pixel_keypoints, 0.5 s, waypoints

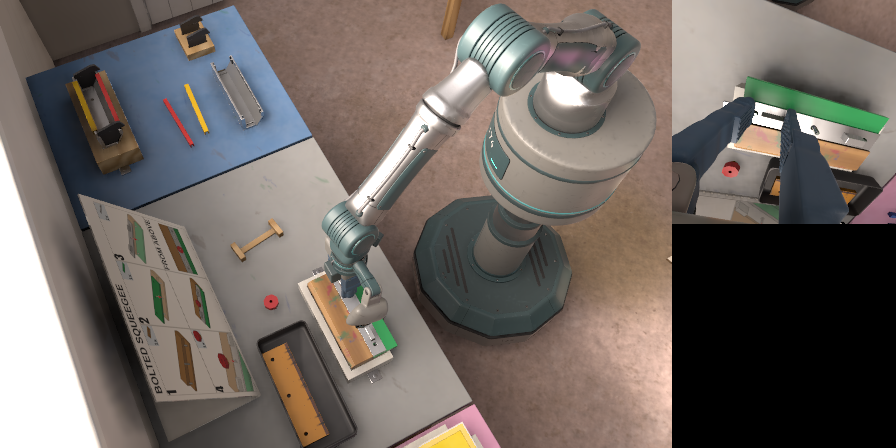R 24 134 1293, 0 50 86, 45 77 -45, 37. Base. Camera 2111, 1 -47 -88

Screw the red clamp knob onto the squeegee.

R513558495506581496518615496 B499499500
